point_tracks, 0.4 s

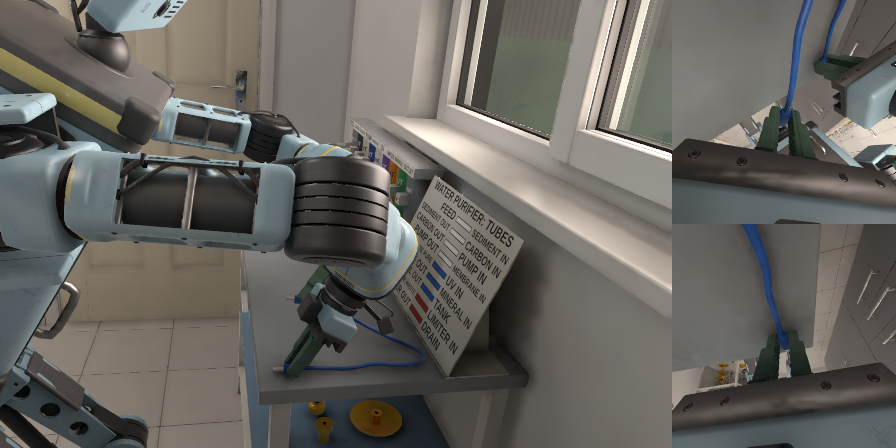R -65 220 856, -55 81 18, 23 36 -90, 13. L -52 126 955, -60 75 -27, -1 -35 -94, 13. Base. Camera 524, 8 -93 -35
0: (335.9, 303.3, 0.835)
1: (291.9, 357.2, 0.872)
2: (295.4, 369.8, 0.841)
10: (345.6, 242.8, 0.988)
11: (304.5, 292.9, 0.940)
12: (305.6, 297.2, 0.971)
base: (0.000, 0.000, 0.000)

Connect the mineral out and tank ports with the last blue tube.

0: (337.2, 292.8, 0.827)
1: (293.5, 351.5, 0.854)
2: (296.3, 358.8, 0.837)
10: (347.9, 232.6, 0.983)
11: (302.5, 282.0, 0.958)
12: (304.7, 284.1, 0.977)
